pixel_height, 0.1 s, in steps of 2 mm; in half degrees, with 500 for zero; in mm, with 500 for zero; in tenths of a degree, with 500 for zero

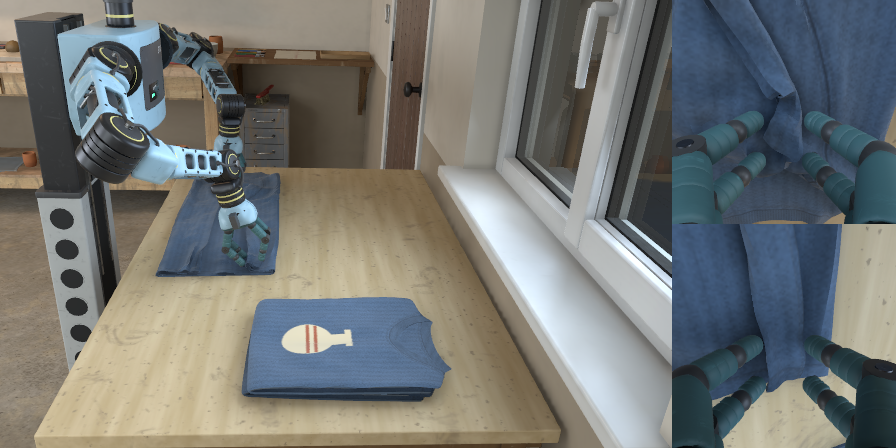R -171 633 1211, 28 96 1, 96 -28 3, 30, tips 19 -23 131, 19 23 131, -19 23 131, -19 -23 131. L -309 627 1697, -8 100 0, -99 -8 -6, 30, tips 19 23 131, 19 -23 131, -19 -23 131, -19 23 131. Base. Camera 1450, 1 41 91, 100 -3 0

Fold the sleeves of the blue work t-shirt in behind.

R251253409499500507507t500496500i500504500m500504500r500496500 L226176412499496499508t500505500i500496500m500495500r500505500
